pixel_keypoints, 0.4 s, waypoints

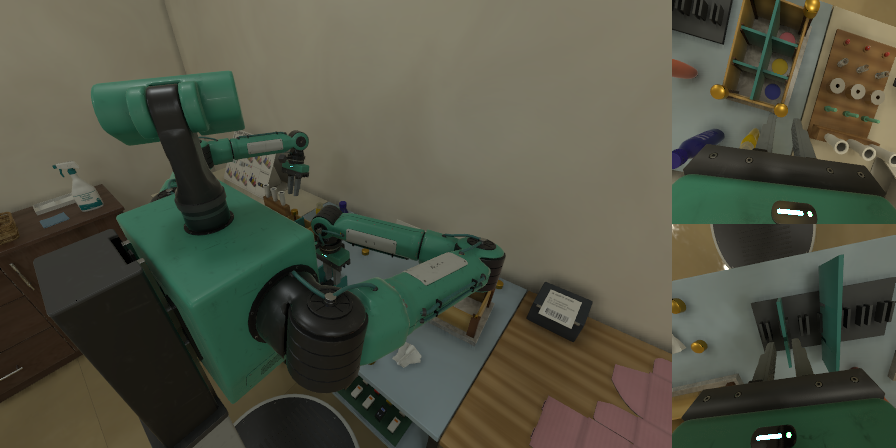R -10 165 935, 6 82 57, -72 -36 59, 24. L -176 -132 1258, -14 93 34, -78 -31 55, 24. Base. Camera 772, -6 -82 -56

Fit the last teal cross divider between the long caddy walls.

R494551532502600530492589529 L459408499453449500460453500 B500500500
